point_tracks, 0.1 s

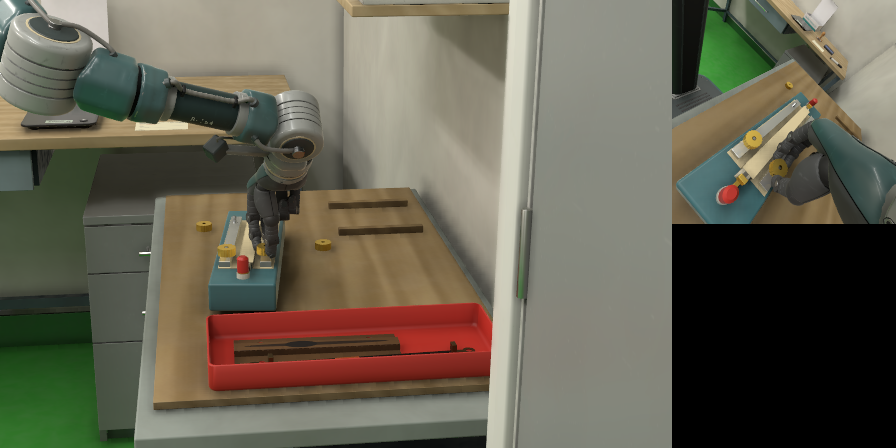R -99 28 1590, 0 94 33, -30 -31 90, 16, tips 13 30 124, 25 61 126, 6 60 125, -10 41 60, -21 40 54. Base. Camera 623, 0 -95 -32
0: (264.0, 161.2, 1.551)
1: (268.6, 246.8, 1.574)
2: (262.5, 238.5, 1.606)
3: (0.013, 0.030, 0.124)
4: (0.025, 0.061, 0.126)
5: (0.006, 0.060, 0.125)
6: (-0.010, 0.041, 0.060)
7: (-0.021, 0.040, 0.054)
base: (0.000, 0.000, 0.000)

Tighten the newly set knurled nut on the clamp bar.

0: (262.6, 161.8, 1.551)
1: (262.9, 245.8, 1.580)
2: (266.4, 240.9, 1.599)
3: (0.019, 0.051, 0.117)
4: (0.022, 0.048, 0.122)
5: (0.005, 0.051, 0.121)
6: (-0.010, 0.041, 0.057)
7: (-0.021, 0.040, 0.052)
